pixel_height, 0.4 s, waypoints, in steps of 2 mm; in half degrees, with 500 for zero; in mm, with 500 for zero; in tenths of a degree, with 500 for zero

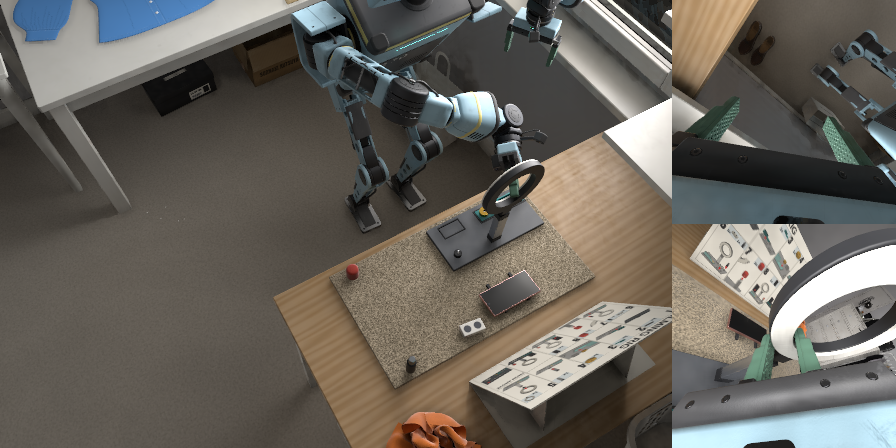R 382 1305 843, 3 21 -98, -35 -91 -21, 28. L 462 1226 1251, 0 100 0, -85 0 53, 110. Base. Camera 2267, -5 86 51, 100 5 0

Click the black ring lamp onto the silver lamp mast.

R514195477500500500473 L527053520 B500500500
